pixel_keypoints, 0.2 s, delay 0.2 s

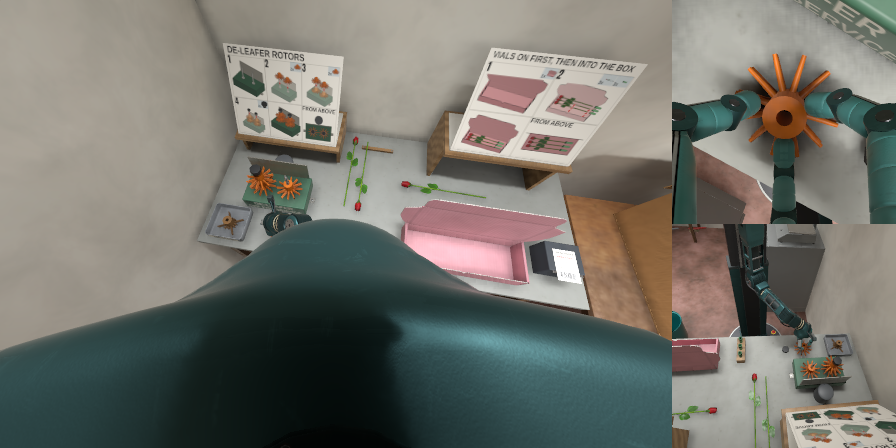R -216 14 872, -17 12 98, 96 23 14, 39, tips 0 -29 152, 24 14 151, -24 14 151. Base. Camera 863, 0 -38 -93

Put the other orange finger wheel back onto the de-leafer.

R443500510435502508454509509t500501501i502501502m498501501 B500500500
